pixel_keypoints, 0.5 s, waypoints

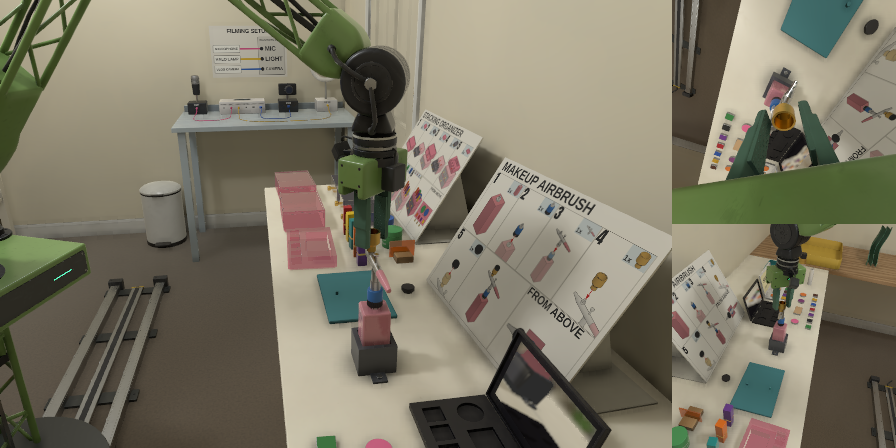R 55 28 776, 0 93 37, 63 -29 72, 37. Base. Camera 515, 0 -93 -37

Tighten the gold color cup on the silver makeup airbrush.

R537413500539537492531515507 B500500500
